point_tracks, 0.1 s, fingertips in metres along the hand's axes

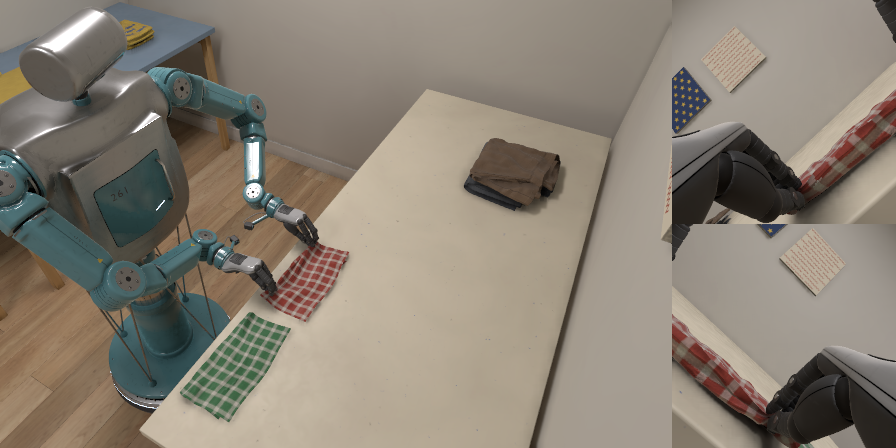R -174 175 1299, 58 77 27, 63 -22 -74, 0, tips 12 39 125, 22 49 125, 5 51 125. L -71 53 1424, 58 77 27, -63 21 74, 0, tips 16 -36 125, 22 -50 126, 7 -49 125. Base. Camera 1852, 0 -71 -71
0: (242.0, 254.7, 1.266)
1: (268.4, 288.5, 1.307)
2: (272.3, 287.6, 1.292)
3 thumb: (0.012, 0.039, 0.125)
4 index: (0.022, 0.049, 0.125)
5 middle: (0.005, 0.051, 0.125)
10: (286.1, 209.3, 1.391)
11: (308.9, 241.5, 1.431)
12: (312.9, 240.3, 1.416)
13 thumb: (0.016, -0.036, 0.125)
14 index: (0.022, -0.050, 0.126)
15 middle: (0.007, -0.049, 0.125)
base: (0.000, 0.000, 0.000)

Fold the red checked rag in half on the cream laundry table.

0: (242.5, 255.1, 1.266)
1: (268.7, 288.9, 1.307)
2: (272.8, 288.0, 1.292)
3 thumb: (0.019, 0.072, 0.108)
4 index: (0.018, 0.029, 0.114)
5 middle: (0.005, 0.040, 0.119)
10: (286.6, 209.6, 1.391)
11: (309.2, 241.8, 1.431)
12: (313.3, 240.6, 1.416)
13 thumb: (0.019, -0.070, 0.109)
14 index: (0.018, -0.027, 0.114)
15 middle: (0.005, -0.039, 0.119)
base: (0.003, 0.000, 0.000)
